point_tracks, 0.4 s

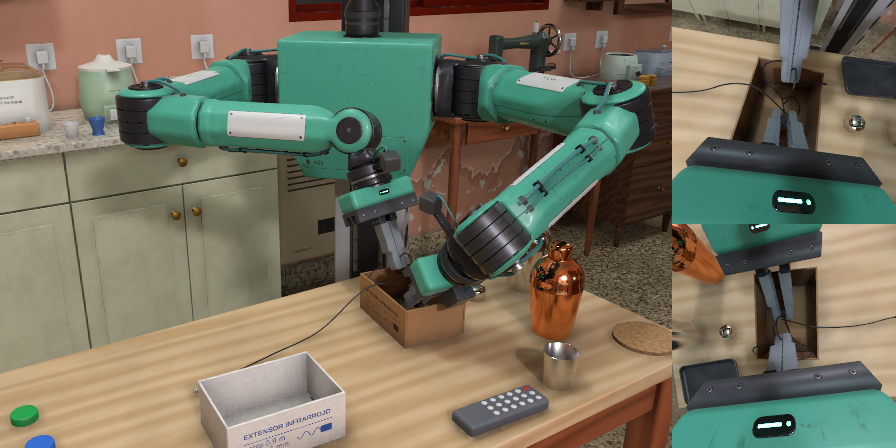R 94 57 1062, 31 95 -1, -84 26 -48, 0. L 121 108 1034, -35 43 83, 88 -17 45, 11. Camera 1308, 0 -94 -35
0: (372.4, 185.6, 1.063)
1: (401.5, 258.3, 1.067)
2: (391.1, 262.1, 1.057)
10: (456.3, 264.7, 0.934)
11: (425.1, 293.4, 1.041)
12: (408.0, 297.8, 1.027)

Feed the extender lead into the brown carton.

0: (378.1, 221.6, 1.074)
1: (407.1, 293.6, 1.077)
2: (396.5, 297.7, 1.068)
10: (457.1, 265.5, 0.934)
11: (424.7, 294.3, 1.040)
12: (409.7, 298.2, 1.027)
